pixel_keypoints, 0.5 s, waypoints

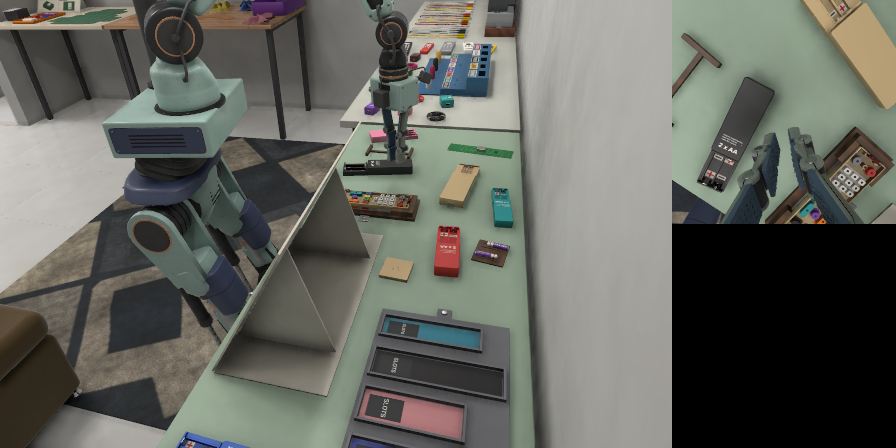R 144 -169 1145, 10 83 55, 63 37 -68, 15. Base. Camera 588, -6 -83 -56

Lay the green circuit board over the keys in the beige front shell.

R603300552603367550607373546 B501500500
